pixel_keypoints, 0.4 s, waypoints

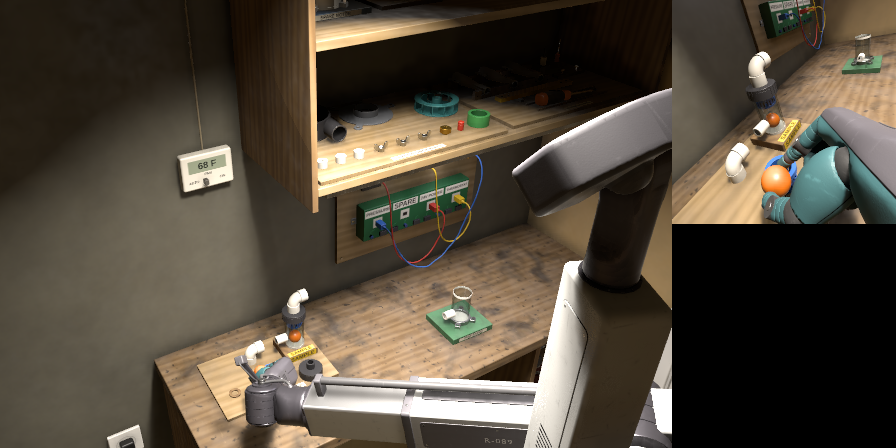R -164 334 1490, -51 21 83, 76 -34 55, 9, tips 15 25 122, 16 66 123, 7 31 73, -8 28 67, -17 30 57. Base. Camera 1160, 0 -85 -53

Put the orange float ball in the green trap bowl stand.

R483675517458679522465674517t501514496i501489498m500501497r500501496l501500500
